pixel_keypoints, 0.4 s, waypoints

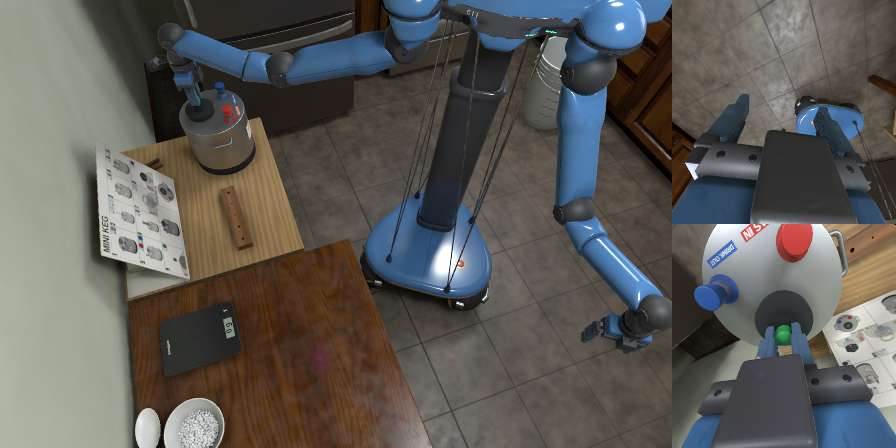R -456 -407 1413, 2 53 85, 2 85 -53, 22. L 717 314 1156, 3 53 85, -96 -23 17, 94. Base. Camera 1250, -3 -53 -85

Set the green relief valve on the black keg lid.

R348267500361303502359321498 L791652500 B500500500
